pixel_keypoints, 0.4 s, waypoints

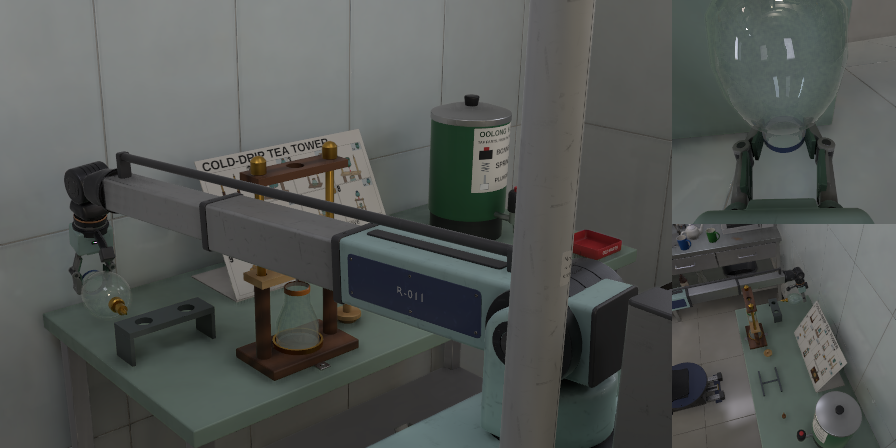R -490 118 1847, -10 86 49, -83 21 -52, 48. Base. Camera 791, 0 -94 -33

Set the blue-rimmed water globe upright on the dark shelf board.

R287449434307502452278515461
